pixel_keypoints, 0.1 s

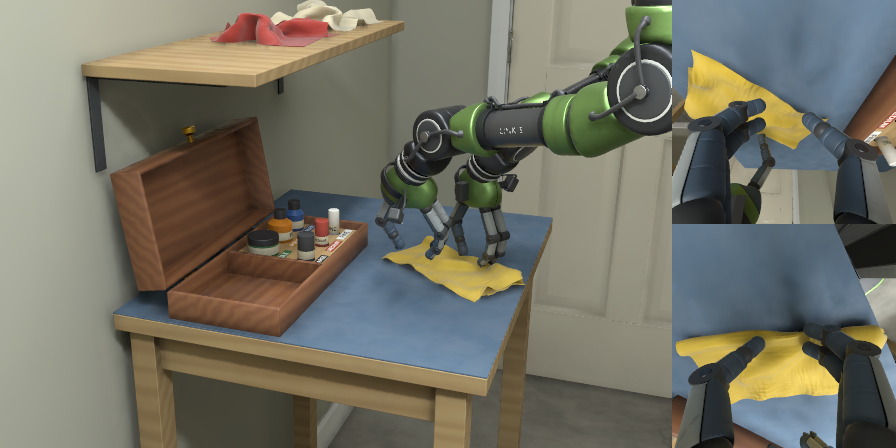R 243 49 1475, 1 95 32, 58 25 -77, 42, tips 0 -30 145, 12 30 147, -12 28 146. L 131 32 1388, 15 78 60, -90 -14 42, 40, tips 0 29 146, 12 -28 147, -12 -28 146. Base. Camera 559, 0 -94 -33

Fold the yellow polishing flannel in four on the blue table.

R640444500626535499649549501t500501500i500499500m500500500 L571439500t500500500i500500500m500500500
